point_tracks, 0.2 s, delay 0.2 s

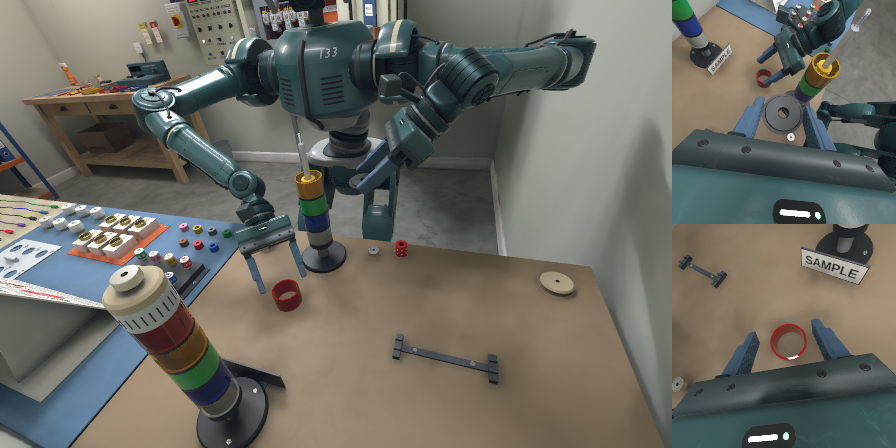R -107 111 603, 38 91 -16, -91 34 -23, 74. L 50 -82 525, -65 59 48, 4 -61 79, 54. Base. Camera 500, -13 -79 -60
0: (260.8, 223.9, 0.623)
1: (303.3, 269.8, 0.614)
2: (258.5, 287.8, 0.593)
10: (418.1, 124.8, 0.467)
11: (363.3, 166.4, 0.555)
12: (364.8, 186.9, 0.496)
base: (0.000, 0.000, 0.000)

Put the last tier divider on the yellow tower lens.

0: (260.6, 223.9, 0.623)
1: (303.1, 269.8, 0.614)
2: (258.3, 287.8, 0.593)
10: (387.6, 73.3, 0.469)
11: (337.6, 122.4, 0.556)
12: (335.4, 137.4, 0.498)
